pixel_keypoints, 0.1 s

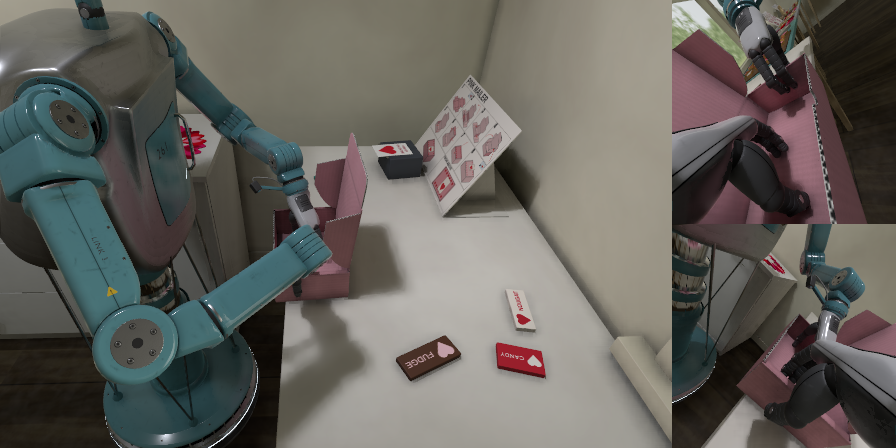R -84 125 882, -3 76 65, -12 -65 75, 32, tips 15 23 125, 21 70 125, 4 70 125. L -77 55 1032, -2 79 61, -58 -51 64, 62, tips 15 -8 124, 21 -85 125, 4 -86 125. Base. Camera 1446, 2 -79 -61

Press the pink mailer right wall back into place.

R458525501461602498459571504t500500500 L466478509459522511477550507t500499500i500498500m500500500 B500500500
